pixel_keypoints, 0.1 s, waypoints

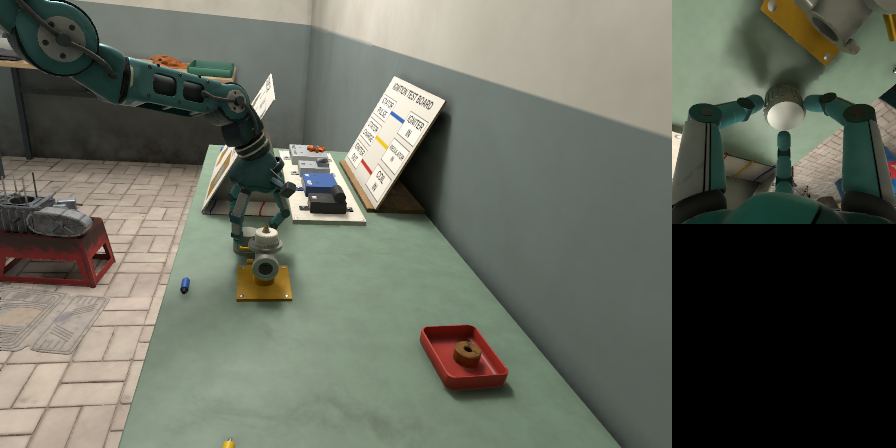R -168 13 898, -21 90 38, -95 -9 -31, 54, tips 0 -36 152, 31 18 151, -30 17 151. Base. Camera 1234, 10 -91 -41

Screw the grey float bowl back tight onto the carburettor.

R420433507429522506394518508t500503501i502501501m501500501
